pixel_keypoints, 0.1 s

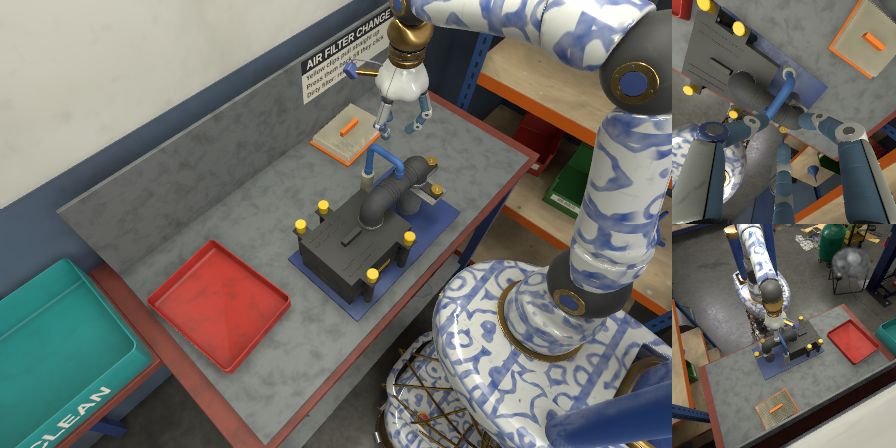R 115 -192 808, 0 54 84, 63 -66 41, 39, tips 0 -28 146, 24 13 147, -24 13 147. Base. Camera 1725, 1 -53 -85

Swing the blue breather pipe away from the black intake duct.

R564275503545365502565340503t500500500i500500500m500500500 B500500500
